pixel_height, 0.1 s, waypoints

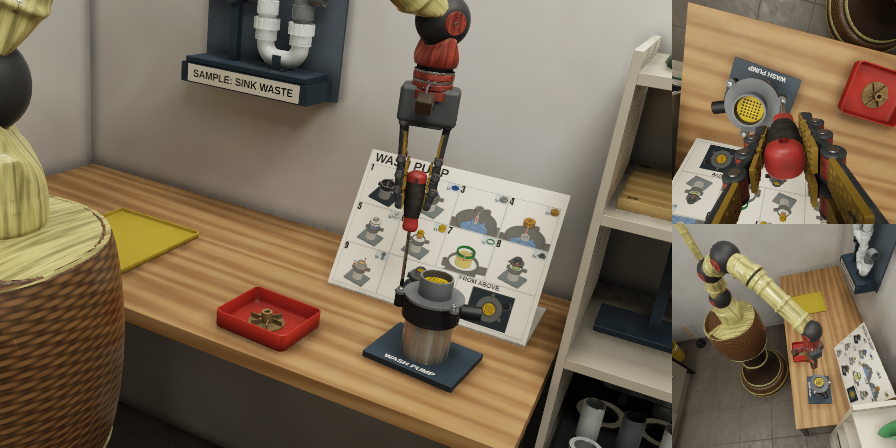R 169 367 1127, -1 100 0, -98 0 19, 30. Base. Camera 666, 4 36 93, 99 -11 0

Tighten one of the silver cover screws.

R414195299500414500491 B500499500
